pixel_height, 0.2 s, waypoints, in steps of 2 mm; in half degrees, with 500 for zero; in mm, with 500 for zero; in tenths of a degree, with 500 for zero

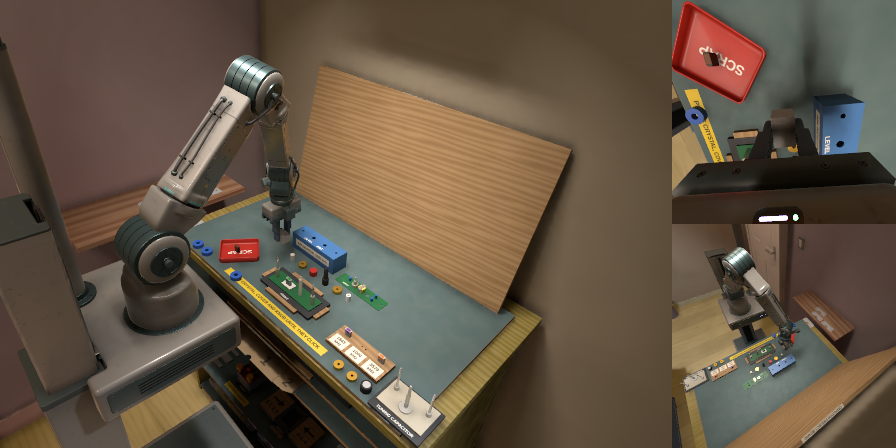R -111 791 1106, 1 100 0, 72 -1 70, 27. Base. Camera 1700, 4 56 83, 100 -7 0

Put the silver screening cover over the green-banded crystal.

R283236470500500501474 B500500500
